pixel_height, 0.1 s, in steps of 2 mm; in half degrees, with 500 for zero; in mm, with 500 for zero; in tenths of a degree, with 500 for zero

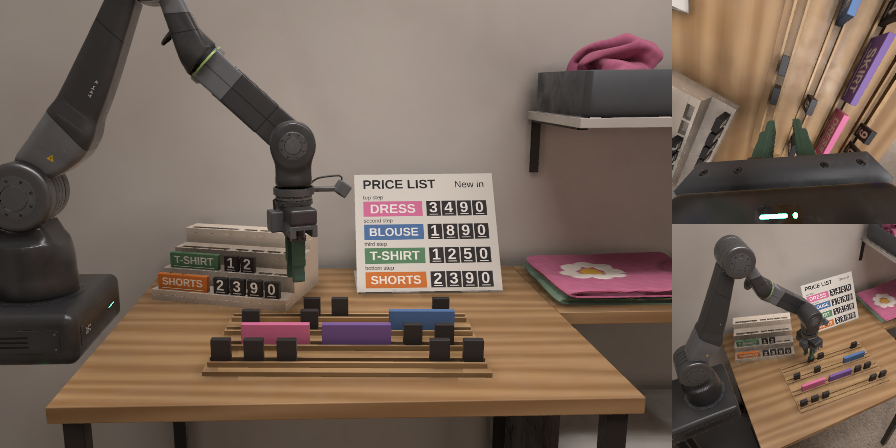R -74 321 1128, 0 100 0, 35 0 -94, 24. Base. Camera 1225, 0 20 98, 100 1 0

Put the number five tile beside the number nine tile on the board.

R301279448500529500500 B500500500
